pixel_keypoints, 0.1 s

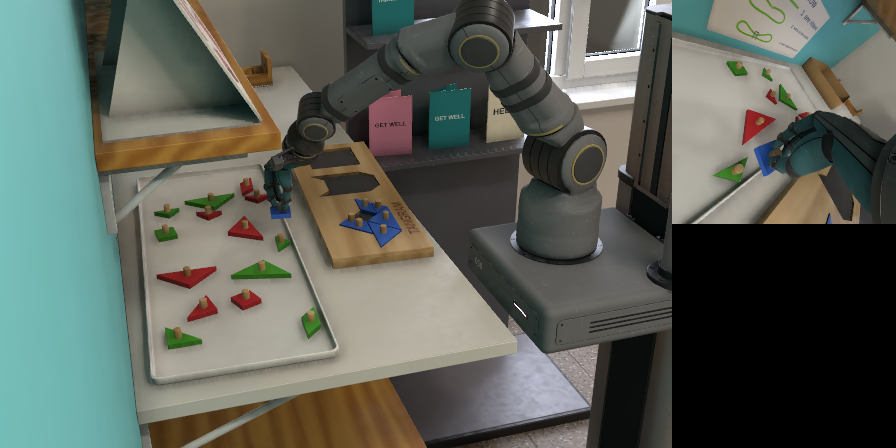R -98 -38 1580, 2 90 44, -58 -34 74, 6, tips 13 30 104, 21 50 105, 5 47 105. Base. Camera 736, -3 -90 -44

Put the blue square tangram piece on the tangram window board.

R486366515490461515487454514t500502499i500498500m500500500 B500500500
